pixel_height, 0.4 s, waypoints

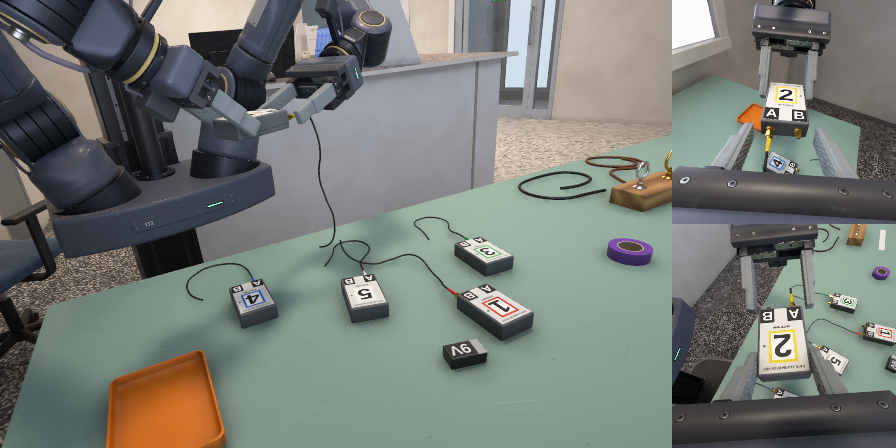R -139 84 541, 50 66 56, 75 0 -67, 54. L -82 85 606, -61 37 -70, -75 0 66, 66. Camera 362, -4 40 92, 100 9 0

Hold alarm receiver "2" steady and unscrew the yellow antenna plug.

R233122279500500500490 L294113274473500523460
